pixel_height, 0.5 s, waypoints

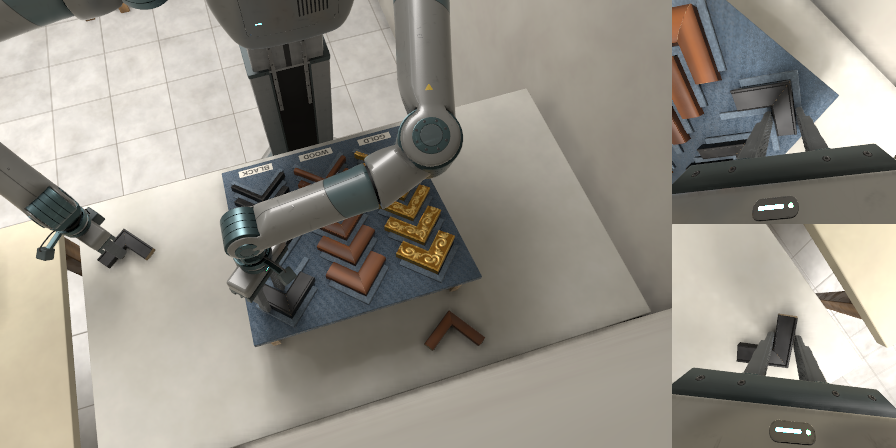R -580 1066 360, 0 100 0, -85 0 53, 37. L -156 957 215, 4 98 -19, -48 -15 -86, 45. Base. Camera 1086, -2 93 37, 100 2 0

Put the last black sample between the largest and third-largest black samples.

R108244049500503501486 L270292143500500500498 B500500500
